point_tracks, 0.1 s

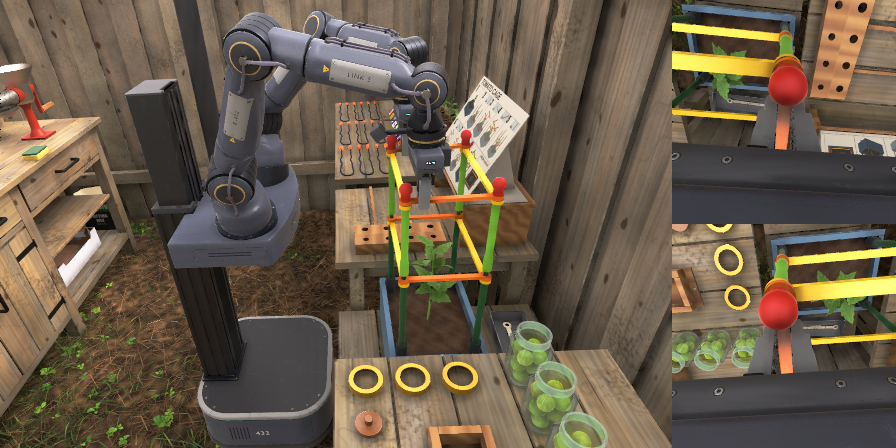R 172 -46 872, 7 84 53, 0 -53 84, 12. L 172 -185 1092, 7 84 53, 0 -54 84, 12. Base. Camera 1561, -6 -85 -53
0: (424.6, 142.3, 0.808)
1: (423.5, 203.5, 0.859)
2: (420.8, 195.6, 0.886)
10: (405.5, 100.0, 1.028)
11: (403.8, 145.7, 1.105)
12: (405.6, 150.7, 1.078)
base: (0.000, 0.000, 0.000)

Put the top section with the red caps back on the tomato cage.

0: (425.7, 147.9, 0.814)
1: (423.5, 206.9, 0.869)
2: (421.8, 201.8, 0.887)
10: (406.6, 104.6, 1.033)
11: (404.6, 150.6, 1.106)
12: (405.7, 153.9, 1.089)
